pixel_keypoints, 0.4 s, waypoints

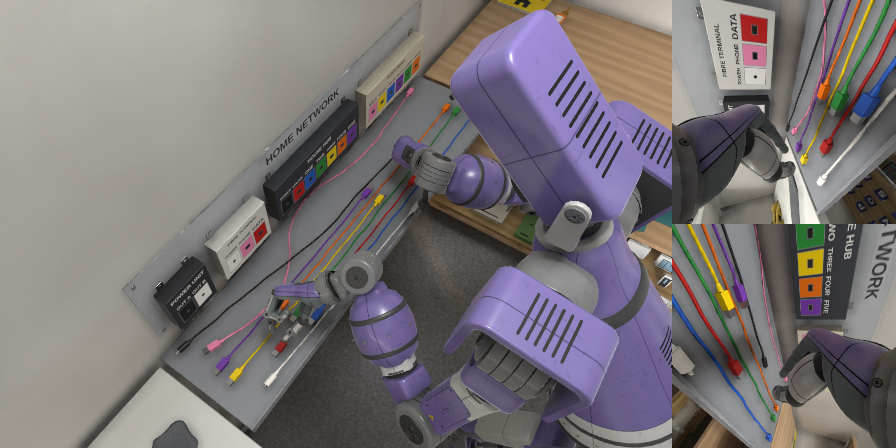R 201 -168 1309, 45 -15 88, -82 -45 35, 6, tips 15 31 124, 16 61 125, 6 43 74, -10 40 66. L -113 214 1062, -41 89 18, 82 45 -35, 6, tips 15 -31 124, 16 -61 125, 6 -44 74, -10 -40 66. Base. Camera 1077, -3 -57 -82

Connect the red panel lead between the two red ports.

R559421514581421512570412514t500500501i500502501m500500500r500500501 L469587526452670527439657528t500500501i499498501m500500500r500500501
